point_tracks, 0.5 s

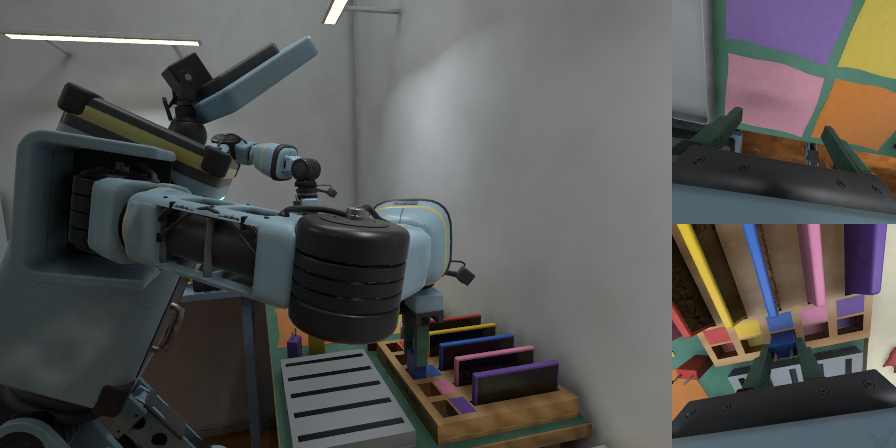R 135 220 634, 4 99 14, 22 13 -97, 33. L -84 39 1168, 3 99 13, 20 12 -97, 110. Base. Camera 1176, -3 -99 -13
0: (413.5, 283.8, 0.617)
1: (407.9, 344.8, 0.660)
2: (421.1, 359.3, 0.608)
10: (306.5, 197.3, 1.152)
11: (311.1, 238.9, 1.105)
12: (305.6, 232.3, 1.231)
base: (0.000, 0.000, 0.000)

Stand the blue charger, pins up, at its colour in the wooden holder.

0: (413.4, 294.8, 0.620)
1: (408.4, 355.3, 0.660)
2: (420.7, 369.6, 0.612)
